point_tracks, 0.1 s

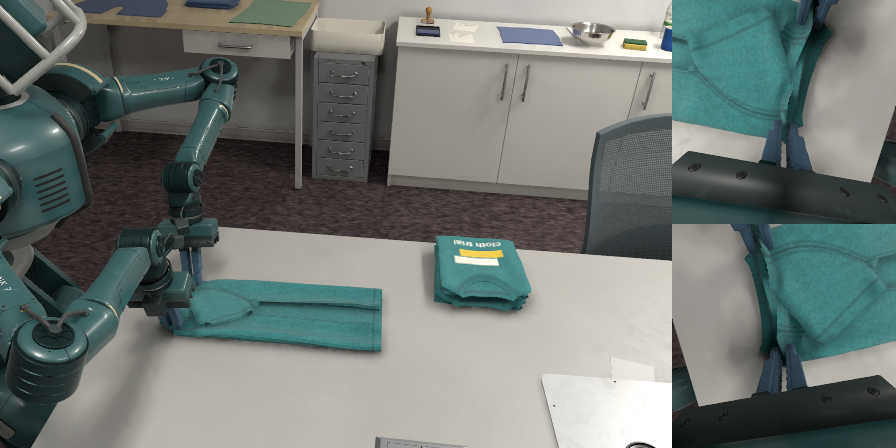R -301 181 1255, 8 69 72, 99 -1 -10, 7. L -288 111 1375, 5 96 26, -99 2 12, 8. Base. Camera 1559, 3 -86 -51
0: (154.3, 280.1, 1.169)
1: (164.8, 321.1, 1.257)
2: (179.3, 321.1, 1.254)
10: (186.0, 220.6, 1.344)
11: (185.9, 277.9, 1.377)
12: (199.2, 277.7, 1.373)
base: (0.000, 0.000, 0.000)

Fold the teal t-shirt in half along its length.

0: (151.4, 273.7, 1.163)
1: (161.4, 315.5, 1.250)
2: (176.2, 315.6, 1.247)
10: (183.6, 214.7, 1.337)
11: (183.1, 272.3, 1.371)
12: (196.5, 272.2, 1.368)
